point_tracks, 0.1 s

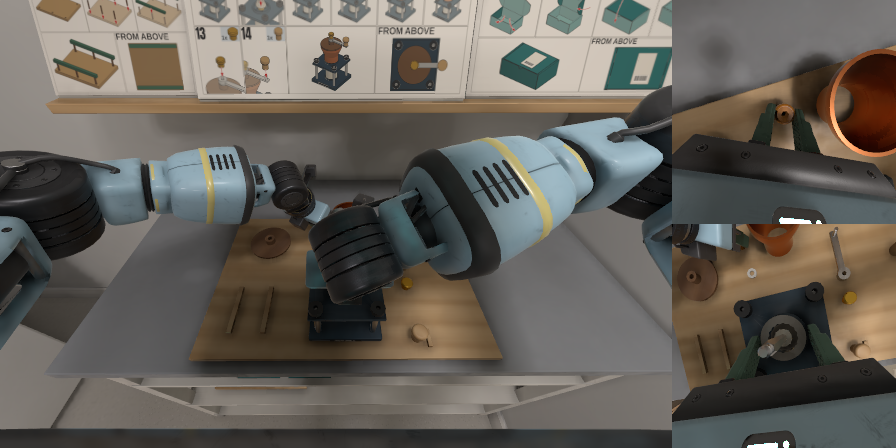R 18 94 419, 0 31 95, 100 0 0, 65. L -49 1 646, 22 36 91, 87 35 -35, 25. Base. Head 0 46. Camera 1350, 0 -70 -72
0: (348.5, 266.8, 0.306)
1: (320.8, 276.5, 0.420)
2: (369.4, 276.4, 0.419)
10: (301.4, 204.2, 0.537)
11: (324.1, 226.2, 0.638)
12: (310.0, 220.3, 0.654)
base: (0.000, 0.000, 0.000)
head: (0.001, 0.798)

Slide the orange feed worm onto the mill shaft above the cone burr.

0: (349.0, 265.7, 0.295)
1: (320.5, 275.9, 0.409)
2: (370.3, 275.8, 0.409)
10: (301.1, 201.8, 0.526)
11: (319.9, 222.7, 0.632)
12: (313.5, 220.1, 0.638)
head: (0.001, 0.796)
